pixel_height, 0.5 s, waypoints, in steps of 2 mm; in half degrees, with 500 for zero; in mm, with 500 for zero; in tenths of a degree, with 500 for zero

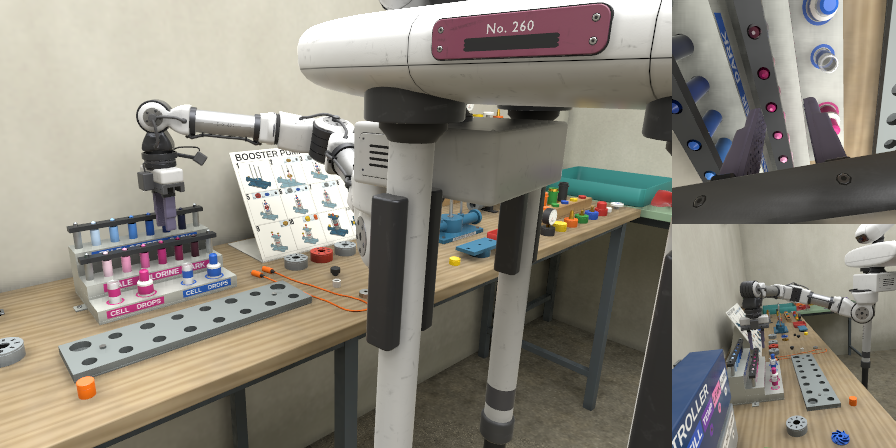R -365 289 1009, 0 100 0, 68 0 -74, 35. Base. Camera 1292, 0 28 96, 100 0 0

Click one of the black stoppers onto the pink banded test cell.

R249231485500435500514 B500500500
